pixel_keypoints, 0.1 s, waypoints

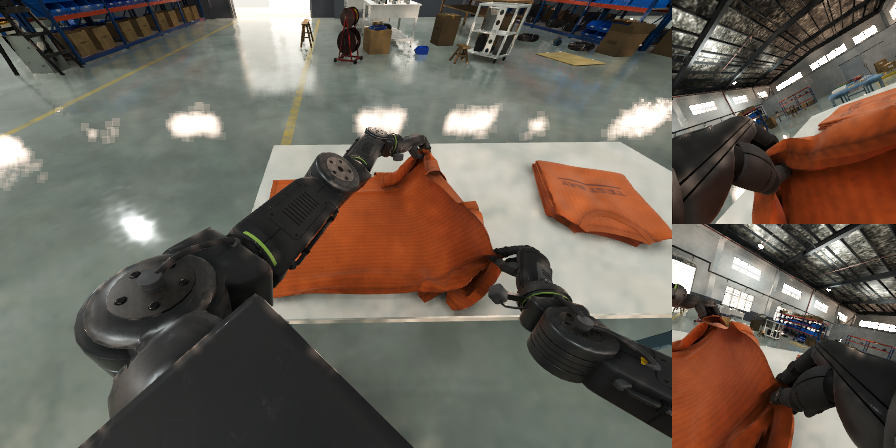R 335 71 470, -7 1 100, 59 -81 5, 0, tips 13 37 105, 19 46 107, 4 45 106, -10 38 102, -23 40 92. L 288 -213 726, 64 49 59, -67 74 11, 0, tips 11 -42 101, 17 -48 105, 2 -49 106, -10 -41 103, -23 -43 92. Base. Head 40 48. Camera 1340, 0 -67 -74

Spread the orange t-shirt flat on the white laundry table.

R717565497655555498660543498t505538474i496475487m500487492r500501500l500500500 L570359498585403498589396498t507475483i499520490m502512494r500499500l500500500 B500500500 E497500
